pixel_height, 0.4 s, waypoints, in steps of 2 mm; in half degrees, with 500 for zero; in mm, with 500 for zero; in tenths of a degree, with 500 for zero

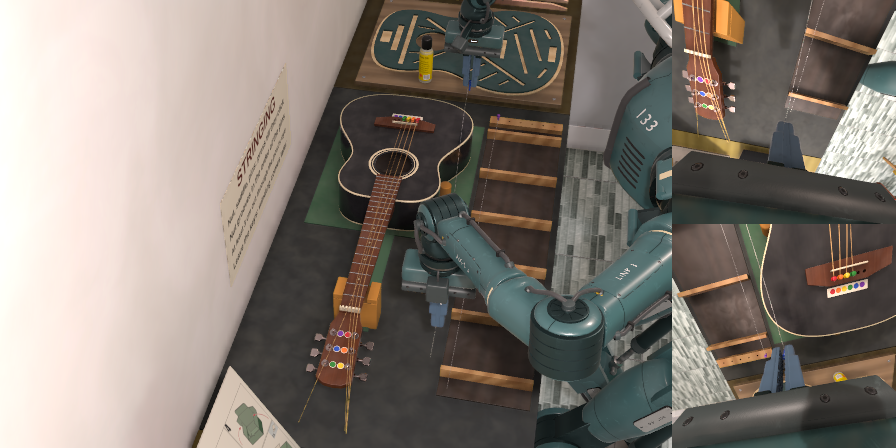R 248 1228 1728, -1 100 -1, -97 -1 23, 5. L 135 1214 1073, 1 100 -3, 98 -1 -20, 0. Base. Camera 2086, -1 69 73, 100 2 0

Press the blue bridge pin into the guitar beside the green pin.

R426088428500500501495 L391330439495495501500 B500500500
